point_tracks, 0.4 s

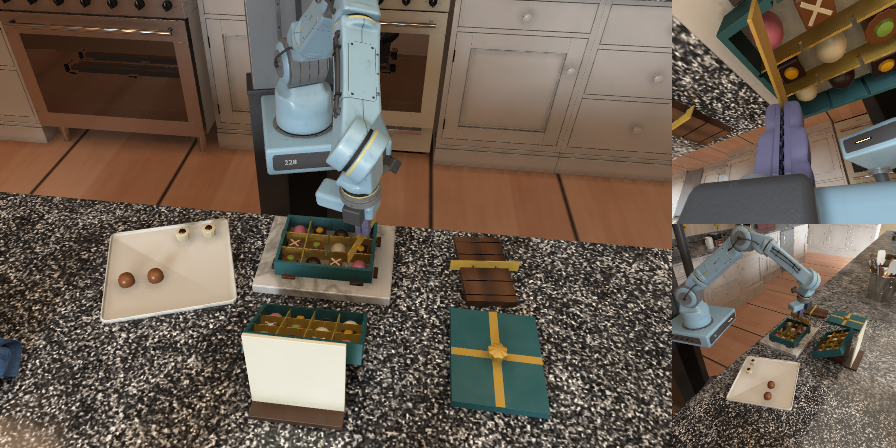R 49 7 1002, 8 62 78, -90 -28 32, 1. Base. Camera 761, 0 -76 -65
0: (358.9, 181.6, 0.908)
1: (367.8, 228.8, 0.998)
2: (356.9, 225.5, 1.005)
base: (0.000, 0.000, 0.000)

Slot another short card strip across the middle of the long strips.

0: (329.4, 179.4, 0.925)
1: (337.3, 224.2, 1.018)
2: (326.5, 222.9, 1.021)
